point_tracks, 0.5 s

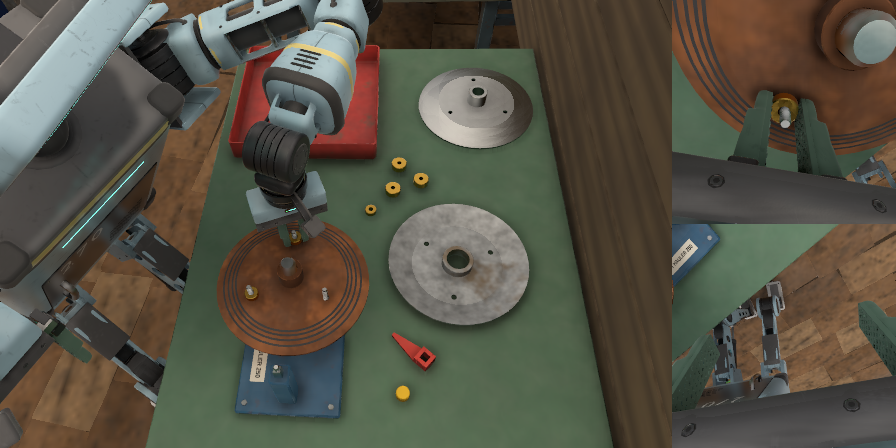R -298 179 534, 6 55 84, -49 74 -45, 110. L -68 19 890, 5 55 83, -95 29 -13, 19. Base. Camera 882, -6 -55 -84
0: (-43.8, 363.0, 0.434)
1: (80.4, 347.3, 0.564)
2: (-17.3, 465.0, 0.505)
10: (284.3, 190.8, 0.790)
11: (282.4, 238.1, 0.887)
12: (305.2, 231.0, 0.892)
base: (0.000, 0.000, 0.000)

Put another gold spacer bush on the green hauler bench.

0: (-43.9, 362.9, 0.434)
1: (80.4, 347.3, 0.564)
2: (-17.4, 464.9, 0.505)
10: (304.2, 133.6, 0.787)
11: (306.2, 186.1, 0.885)
12: (317.2, 181.6, 0.888)
